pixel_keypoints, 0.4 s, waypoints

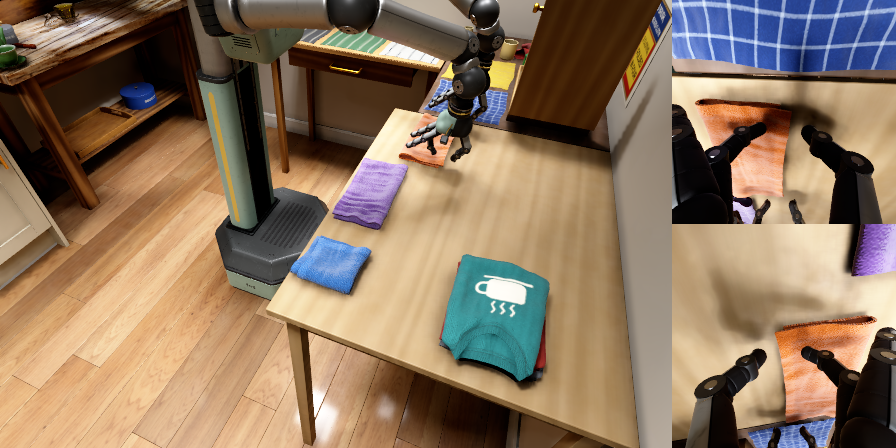R 306 -200 1162, -4 58 81, -91 -36 22, 40, tips 0 -30 145, 23 99 132, 0 28 146, -23 101 131. L 401 -345 1304, -14 76 63, 89 38 -26, 40, tips 0 30 145, 23 -103 129, 0 -28 147, -23 -101 131. Base. Camera 1508, 1 -72 -70

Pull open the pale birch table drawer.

R609318466610380462588372464t500500500i500503497m500500500r500502498 L635267473634330473614319484t500500500i500500500m500500500r500498498 B500500500
